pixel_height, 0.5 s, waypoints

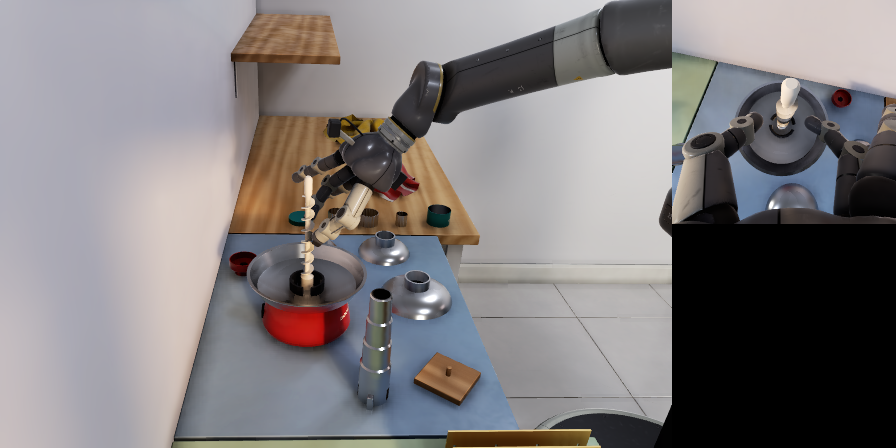R -14 425 829, -63 77 -12, -21 -1 98, 57, tips 0 -41 176, 30 124 158, 0 39 178, -30 124 158. Base. Camera 628, 2 46 89, 100 -4 0

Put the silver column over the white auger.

R357226230499509502501t500499500i500500500m500500500r500500500 B500500500
